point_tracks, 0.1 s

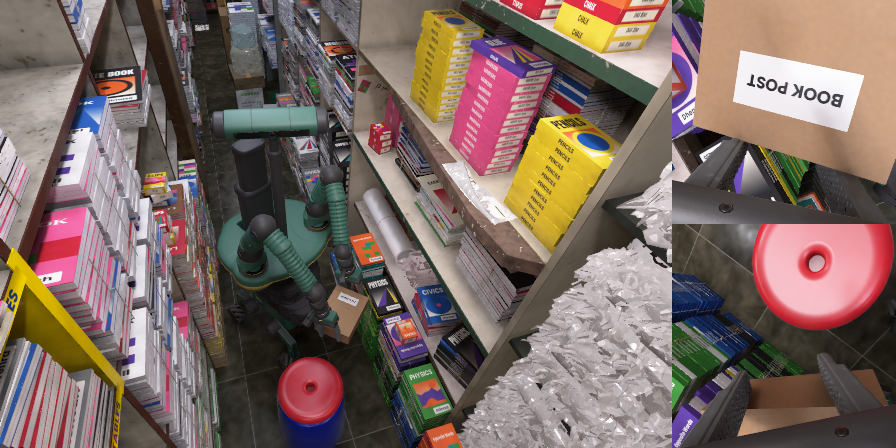R -24 460 1614, 21 78 59, -88 -11 46, 69. L 80 310 1772, 20 76 62, -87 -16 46, 69. Base. Camera 2130, 3 -71 -71
0: (322.4, 315.9, 1.543)
1: (338.7, 337.1, 1.593)
2: (319.9, 331.9, 1.634)
10: (347.9, 273.6, 1.697)
11: (343.8, 289.1, 1.793)
12: (361.4, 293.8, 1.751)
base: (0.000, 0.000, 0.000)

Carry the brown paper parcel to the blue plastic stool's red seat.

0: (318.5, 318.1, 1.545)
1: (333.9, 340.1, 1.593)
2: (315.9, 333.3, 1.638)
10: (344.6, 280.7, 1.676)
11: (341.5, 296.4, 1.771)
12: (358.2, 302.4, 1.723)
